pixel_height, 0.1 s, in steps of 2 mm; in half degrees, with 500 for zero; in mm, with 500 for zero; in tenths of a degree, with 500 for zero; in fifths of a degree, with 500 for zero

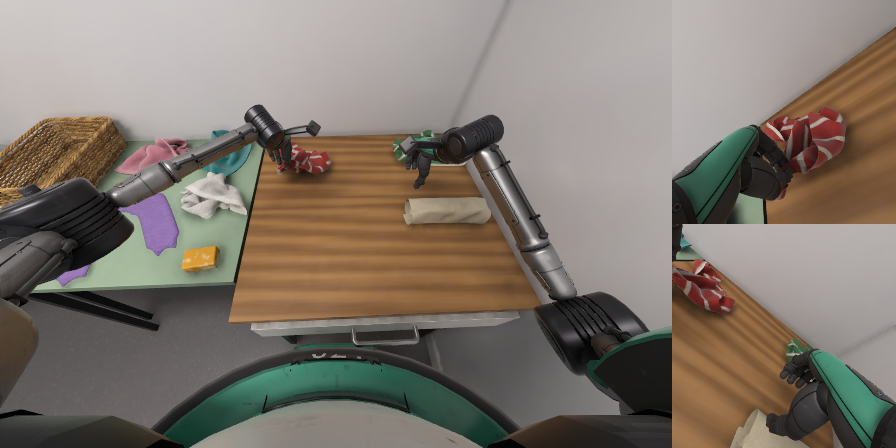R 206 413 445, -1 100 6, -7 -6 100, 52, tips 15 13 125, 21 80 125, 4 80 125, -13 80 122, -27 83 110. L -145 456 544, 0 100 5, 11 5 -99, 0, tips 15 -43 122, 16 -58 125, 4 -54 125, -12 -50 121, -28 -52 109. Base. Head 0 52. Camera 1348, 0 82 57, 100 0 0

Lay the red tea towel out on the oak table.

R413173467500500500499t500500500m500500500r500500500 L287158453501501500500t504472485i504521491m501508496r500500500l500500500 B500500500
